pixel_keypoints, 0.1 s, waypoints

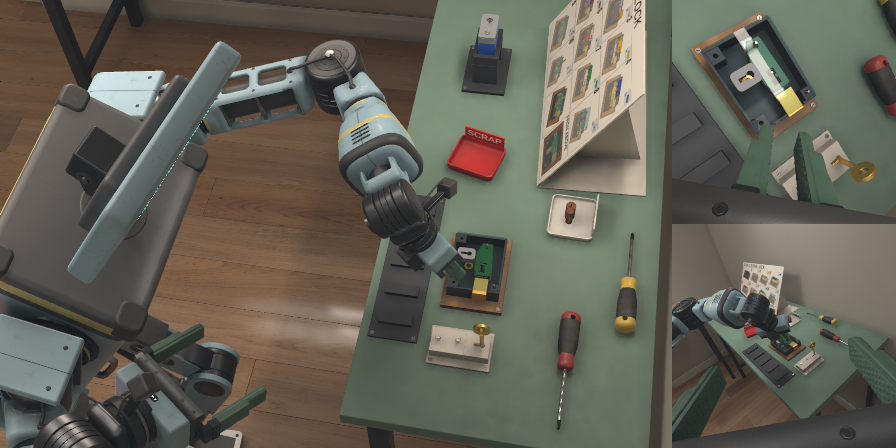R -135 171 1254, 73 -40 56, 67 56 -48, 110. L 188 71 1673, 50 45 74, 49 56 -67, 20. Base. Camera 2355, -9 -58 -81

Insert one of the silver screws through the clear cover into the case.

R307782499356660500422760500 L586527491620586495603568494 B500500500
